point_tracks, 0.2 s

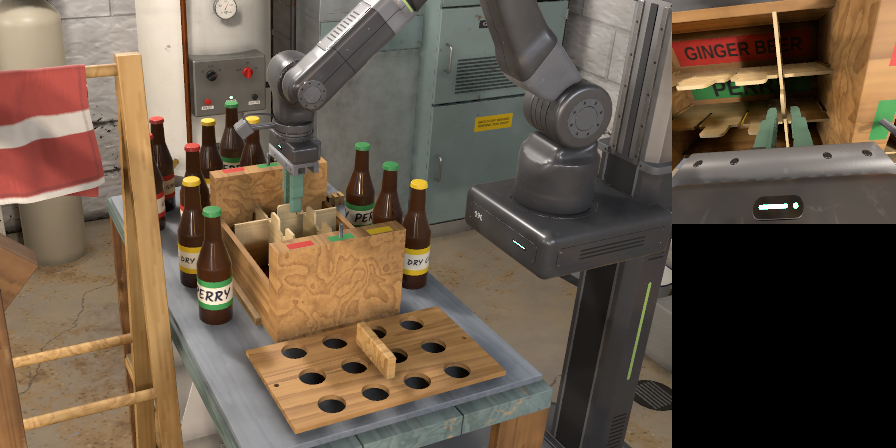R -75 -38 1442, -3 90 44, -43 -41 81, 16. Base. Camera 741, 3 -90 -44
0: (292.3, 136.1, 1.390)
1: (295.9, 205.2, 1.428)
2: (287.9, 197.1, 1.457)
base: (0.000, 0.000, 0.000)

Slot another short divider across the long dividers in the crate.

0: (292.1, 106.4, 1.378)
1: (296.2, 176.8, 1.416)
2: (287.0, 169.4, 1.445)
